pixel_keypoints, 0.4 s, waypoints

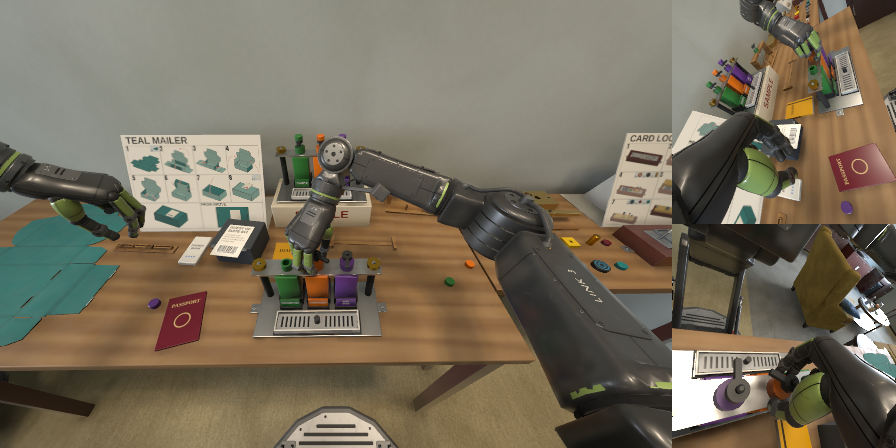R -43 82 485, 0 73 69, -57 56 -60, 28, tips 15 23 125, 24 66 126, 6 66 126, -10 40 66, -22 39 59. L -396 14 415, 0 73 68, -88 32 -34, 14, tips 15 -32 124, 23 -61 126, 7 -61 125, -10 -40 66, -21 -39 59. Base. Head 0 43. Camera 531, 0 -73 -68

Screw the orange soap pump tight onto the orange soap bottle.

R476494502486552480473557524t503532489i497485494m500485493r500500495l502500496 L235424501275514498300504503t500500500i500499500m500499499r500500500l500500500 B500500500 E500500
